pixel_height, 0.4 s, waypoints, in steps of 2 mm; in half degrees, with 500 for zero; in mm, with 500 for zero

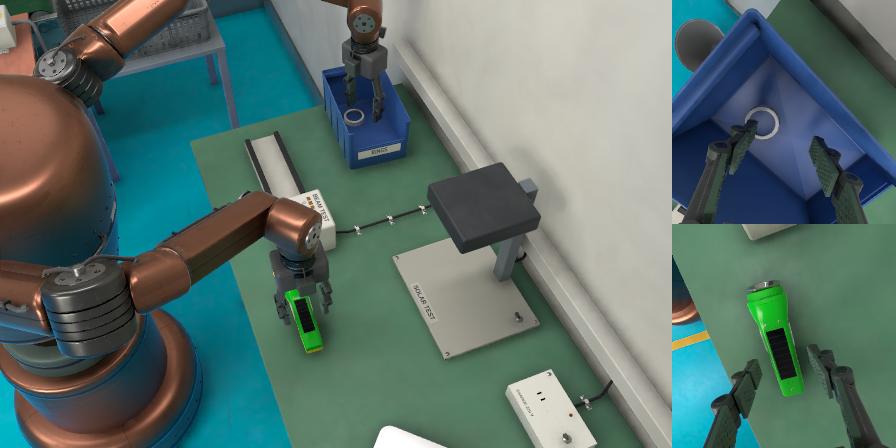R -93 1136 668, 0 100 0, 95 0 30, 64. L 38 1131 1239, 0 100 0, 72 0 -70, 72. Camera 1950, -2 79 61, 100 3 0

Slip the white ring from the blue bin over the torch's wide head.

R305321388500500500500 L352109394500505500500
